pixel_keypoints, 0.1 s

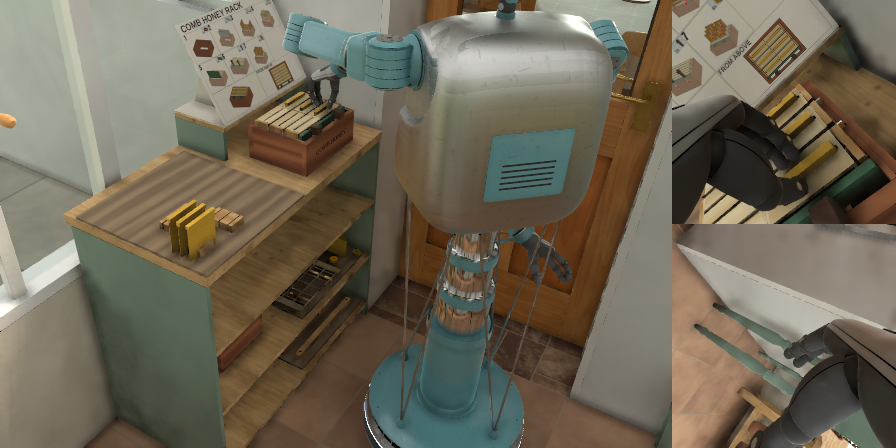R 601 154 1894, 24 90 -35, 84 -2 54, 96, tips 15 -12 123, 21 106 124, 4 106 125. L -35 -358 2010, -4 80 60, 85 34 -39, 19, tips 15 -30 125, 23 -63 125, 7 -64 126. Base. Camera 1822, 3 -81 -58

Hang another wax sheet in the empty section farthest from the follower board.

R698522500 L489250493492309494483305492t500500500 B500500500
